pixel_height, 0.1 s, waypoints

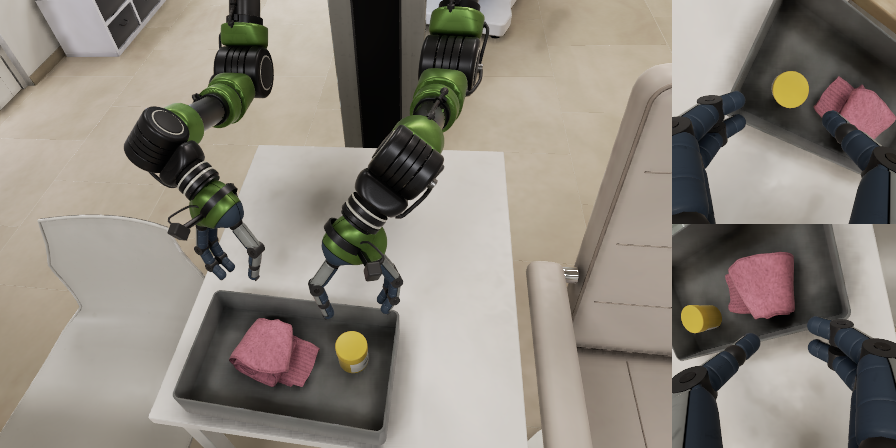R -226 623 460, 11 93 -35, -89 25 38, 43, tips 0 -31 146, 12 29 147, -12 29 147. L -36 633 386, -5 95 -31, -97 -12 -20, 69, tips 0 44 145, 12 -42 146, -12 -43 147. Base. Camera 765, -8 75 65, 99 11 0

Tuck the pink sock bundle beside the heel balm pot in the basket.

R260301115500499505499t500500500i500500500m500501499 L385264160500500499501t500501500i500500500m500500500 B500500500
